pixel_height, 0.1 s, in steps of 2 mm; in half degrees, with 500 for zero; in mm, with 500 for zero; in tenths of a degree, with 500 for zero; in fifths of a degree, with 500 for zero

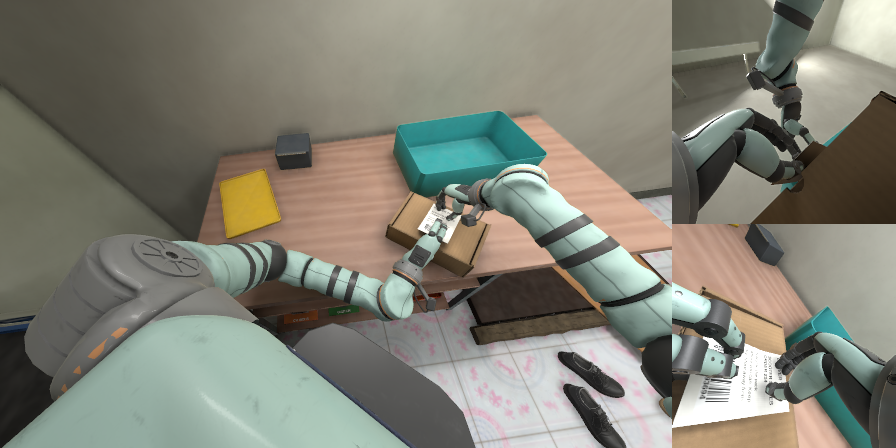R 256 485 360, 0 100 1, -33 -1 94, 22, tips 13 22 105, 18 56 106, 4 56 105. L 212 468 290, 53 35 77, -24 93 -27, 24, tips 13 -19 104, 18 -55 105, 4 -56 106. Base. Head 33 50. Camera 1365, -5 82 57, 100 7 0

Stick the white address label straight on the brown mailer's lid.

R444212438499500500502t500500500i499501500m500503501 L436230449500500500499t500498500i500500500m500500500 B500500500 E500500
